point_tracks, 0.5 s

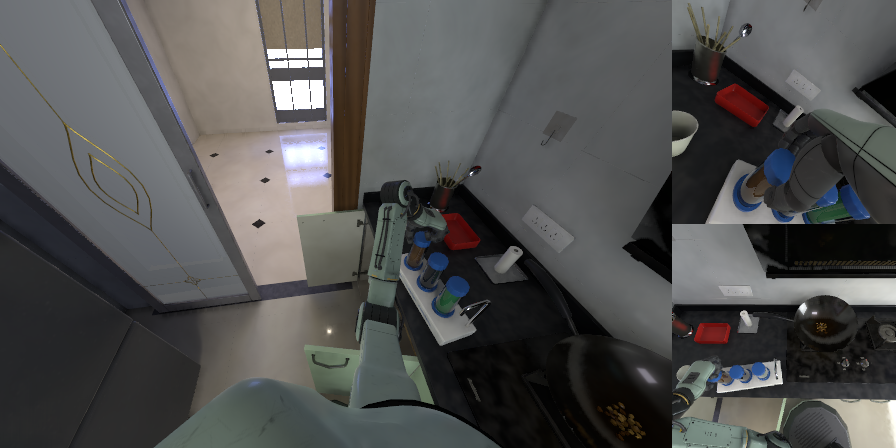R 305 49 788, 9 70 71, 99 -13 1, 64, tips 20 14 149, 31 98 150, 8 98 150, -13 49 80. Base. Camera 765, 0 -72 -69
0: (428.8, 211.9, 0.703)
1: (409.8, 238.7, 0.788)
2: (433.5, 235.5, 0.788)
3: (0.020, 0.014, 0.149)
4: (0.031, 0.098, 0.150)
5: (0.008, 0.098, 0.150)
6: (-0.013, 0.049, 0.080)
base: (0.000, 0.000, 0.000)

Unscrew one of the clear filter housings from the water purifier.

0: (427.8, 211.4, 0.706)
1: (413.1, 237.4, 0.791)
2: (430.2, 236.9, 0.785)
3: (0.020, 0.026, 0.148)
4: (0.031, 0.086, 0.150)
5: (0.008, 0.087, 0.149)
6: (-0.013, 0.048, 0.079)
